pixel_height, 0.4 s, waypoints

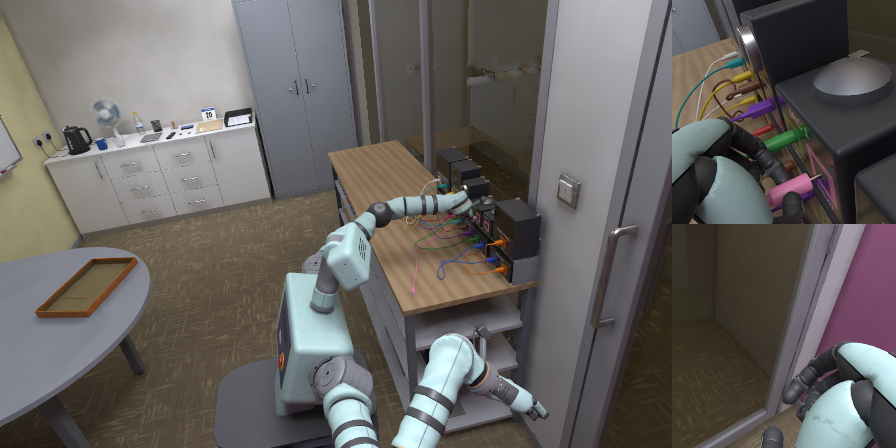R 276 769 550, 41 85 32, 62 -1 -79, 12, tips 14 22 91, 14 57 92, 6 36 62. L 423 880 1461, 49 86 9, 17 0 -99, 1, tips 16 -29 90, 16 -47 92, 5 -38 53. Base. Camera 1013, -7 49 87, 99 13 0

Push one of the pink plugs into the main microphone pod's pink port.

R525405243500501500501t500500500i500500500m500500499 L475219133501500491499t504478487i505520484m500500499 B500500500
